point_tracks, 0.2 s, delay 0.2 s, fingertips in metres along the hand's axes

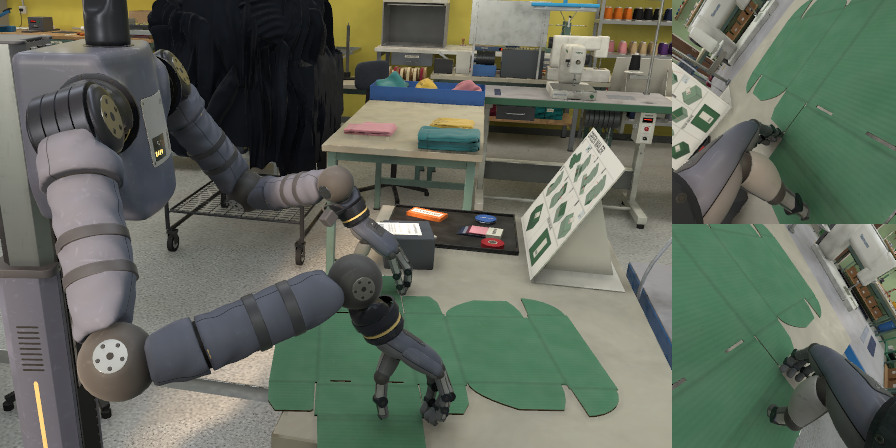R 100 266 950, -11 97 21, 96 5 27, 51, tips 15 14 124, 22 80 126, 4 80 125, -12 80 122, -27 82 109. L 80 121 1359, -7 89 45, -95 -20 23, 96, tips 15 12 123, 21 -106 124, 4 -106 125, -13 -107 122, -28 -104 102. Base. Camera 591, 2 -94 -34
0: (415.9, 330.0, 0.924)
1: (381.3, 408.8, 0.940)
2: (427.3, 407.6, 0.959)
3 thumb: (0.015, 0.014, 0.124)
4 index: (0.022, 0.080, 0.126)
5 middle: (0.004, 0.080, 0.125)
6 ring: (-0.012, 0.080, 0.122)
7 little: (-0.027, 0.082, 0.109)
10: (380.1, 230.0, 1.304)
11: (347.0, 275.5, 1.372)
12: (401.6, 287.8, 1.345)
13 thumb: (0.015, 0.012, 0.123)
14 index: (0.021, -0.106, 0.124)
15 middle: (0.004, -0.106, 0.125)
16 ring: (-0.013, -0.107, 0.122)
17 little: (-0.028, -0.104, 0.102)
base: (0.000, 0.000, 0.000)

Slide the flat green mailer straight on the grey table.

0: (358.2, 333.1, 0.920)
1: (321.4, 408.9, 0.941)
2: (368.6, 412.7, 0.951)
4 index: (0.022, 0.077, 0.126)
5 middle: (0.004, 0.079, 0.125)
10: (368.7, 230.9, 1.298)
11: (338.5, 275.0, 1.374)
12: (390.5, 290.3, 1.332)
